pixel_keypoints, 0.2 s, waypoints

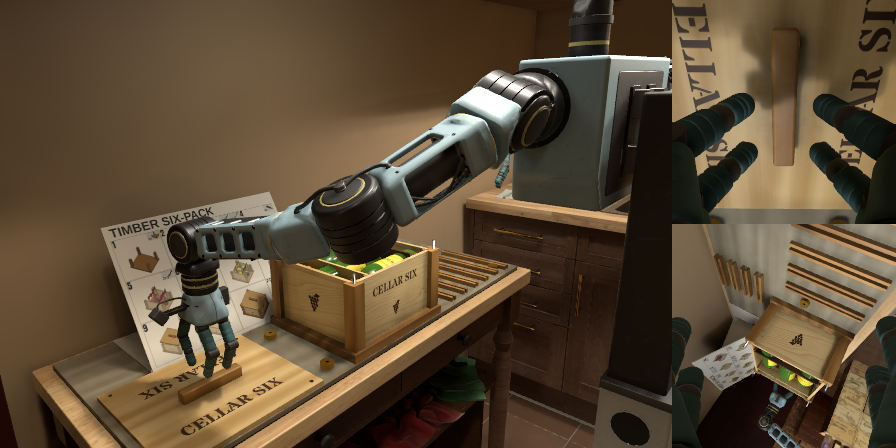R 400 -154 1368, -63 78 6, 69 59 -42, 112, tips 19 -66 131, 19 65 131, -19 66 131, -19 -66 131. L -222 238 861, 3 96 27, -72 -17 68, 35, tips 19 25 131, 19 -26 131, -19 -26 131, -19 26 131. Base. Camera 533, -3 -96 -27

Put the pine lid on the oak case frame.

R670365500623397500661436500t500500501i500501500m500501500r500499500 L368627510t500500500i500500500m500500501r500500500 B500500500
